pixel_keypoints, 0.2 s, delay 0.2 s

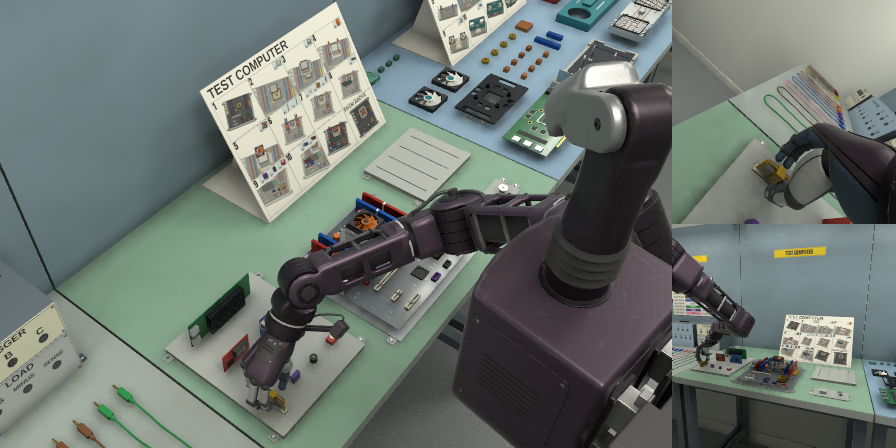R -100 272 1142, 0 69 72, -60 57 -56, 28, tips 13 19 105, 20 60 106, 5 60 106, -9 34 56, -18 33 50. Base. Camera 1043, 0 -70 -72

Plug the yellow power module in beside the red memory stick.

R432688500443741496431761504t500510499i500488499m500490499r500499499l501500500 B500500500
